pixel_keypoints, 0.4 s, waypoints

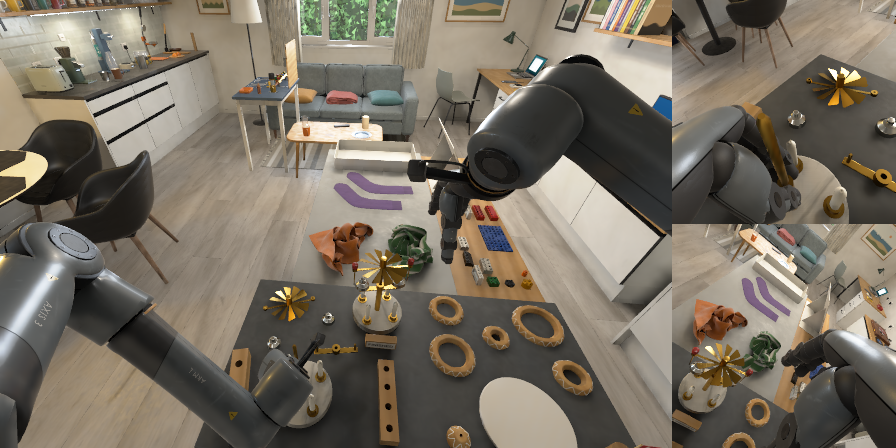R 175 9 487, 0 79 62, 17 -61 78, 96, tips 17 -13 122, 29 106 123, 6 107 125, -18 107 121. L -86 328 674, 38 54 75, 83 17 -54, 8, tips 16 -33 123, 24 -55 124, 6 -60 124, -14 -42 57. Base. Camera 792, 0 -79 -62

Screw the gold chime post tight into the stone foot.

R625406497610544497602477498 L432699500465720502457714497t500501500i500499500m500499500r500500500 B500500500
